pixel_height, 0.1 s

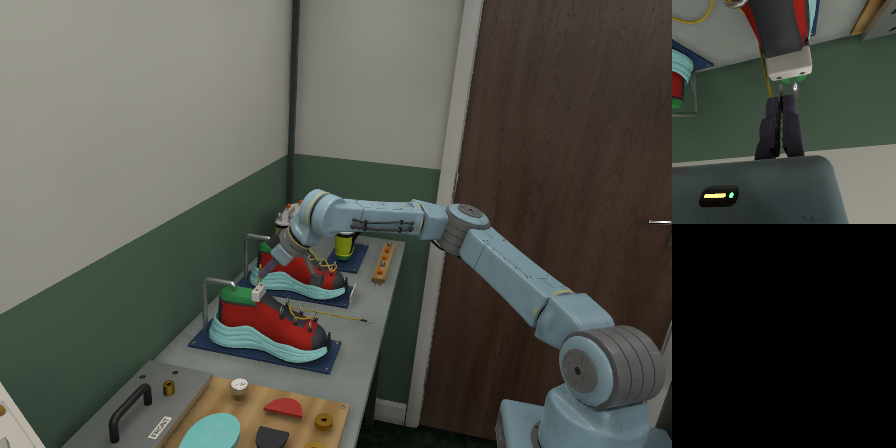R -124 451 944, -61 78 15, -23 0 -97, 4. Camera 630, 2 33 94, 100 -7 0

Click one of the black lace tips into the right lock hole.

R265272175500500500496
